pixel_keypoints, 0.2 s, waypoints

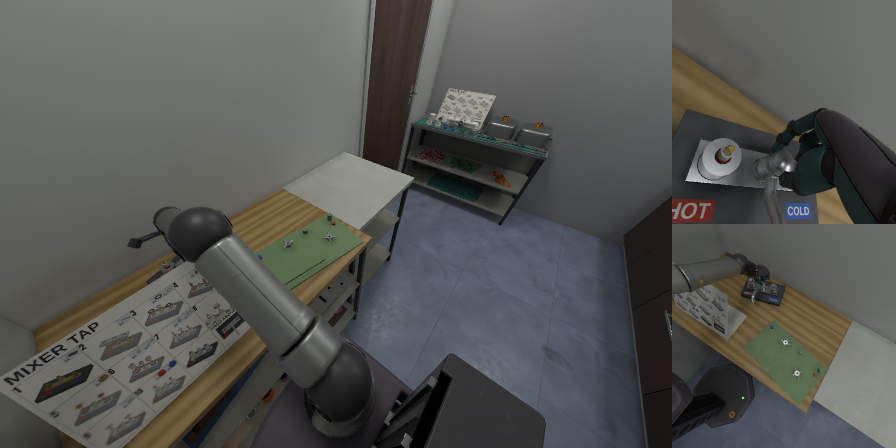R -572 93 853, -1 72 69, -75 -47 48, 6, tips 1 32 124, 26 62 125, 6 45 69, -10 42 62, -22 41 56. Base. Camera 756, 0 -73 -68

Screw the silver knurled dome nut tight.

R329501501346537504344534498t515510497i494491497m500500499r500500499l500500500 B500500500
